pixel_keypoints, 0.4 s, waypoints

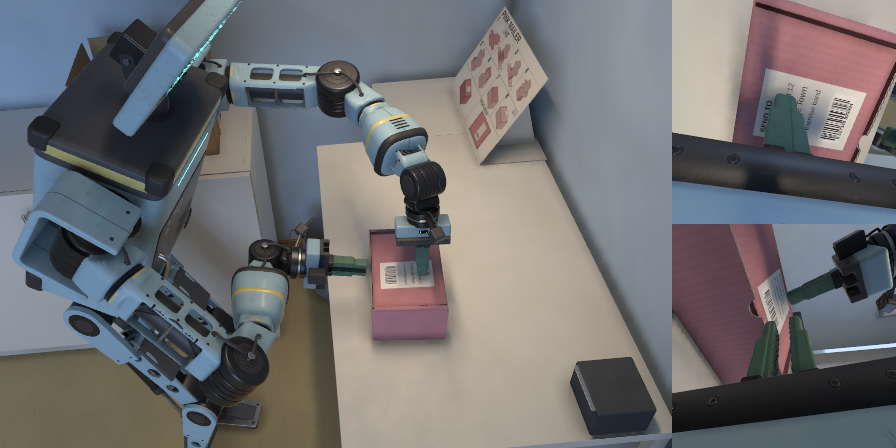R 54 93 1418, 99 7 7, 10 -71 -69, 13. L 184 96 1408, 6 87 50, -100 4 3, 0. Base. Camera 1172, -5 -73 -69

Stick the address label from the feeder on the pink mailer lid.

R456553495510566495512551495 L572501508566573508578572508 B500500500
